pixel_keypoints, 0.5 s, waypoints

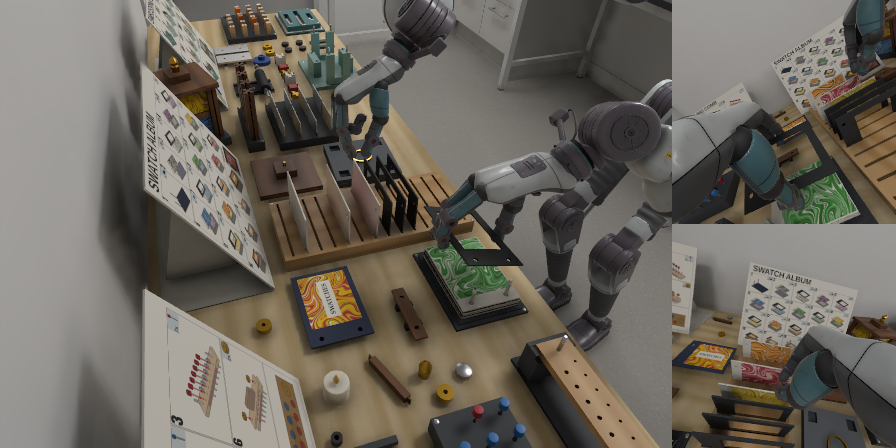R 44 -144 895, 0 91 41, -100 4 -8, 0, tips 21 45 153, 24 72 155, 9 54 92. L 218 14 768, -29 73 62, 92 2 40, 97, tips 22 2 154, 29 -117 155, 6 -114 154. Base. Camera 650, -1 -74 -67

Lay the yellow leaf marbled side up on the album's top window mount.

R522300516527395515514396515t500500500m500500500 L658452510664522510610540540t501482502i500512501m500504500 B500500500
